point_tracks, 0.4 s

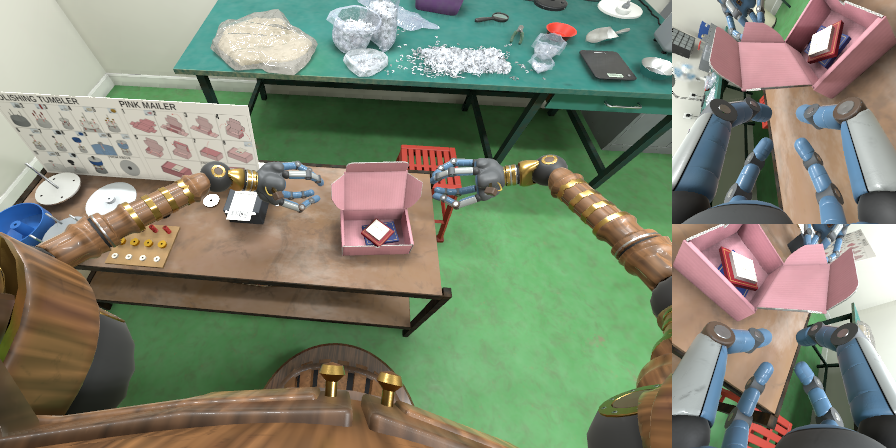R 320 -122 912, -88 8 47, 8 -95 31, 50, tips 0 -35 179, 35 0 179, 0 35 179, -35 0 179. L -70 -113 907, 87 4 48, 13 94 -31, 50, tips 0 35 179, 35 0 179, 0 -35 178, -35 0 179. Base. Camera 856, 0 -52 -85
0: (479.8, 178.5, 0.855)
1: (437.5, 194.4, 0.901)
2: (436.9, 174.3, 0.923)
3: (0.000, -0.035, 0.179)
4: (0.035, 0.000, 0.179)
5: (0.000, 0.035, 0.179)
6: (-0.035, 0.000, 0.179)
10: (275.1, 182.5, 0.849)
11: (313.7, 197.0, 0.897)
12: (311.4, 176.6, 0.918)
13: (0.000, 0.035, 0.179)
14: (0.035, 0.000, 0.179)
15: (0.000, -0.035, 0.178)
16: (-0.035, 0.000, 0.179)
base: (0.000, 0.000, 0.000)

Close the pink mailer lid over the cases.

0: (493.7, 183.3, 0.846)
1: (449.6, 197.2, 0.896)
2: (450.2, 177.0, 0.917)
5: (0.000, 0.034, 0.179)
10: (288.1, 176.5, 0.861)
11: (325.3, 192.8, 0.905)
12: (324.0, 172.7, 0.927)
15: (0.000, -0.035, 0.179)
base: (-0.010, -0.009, 0.060)
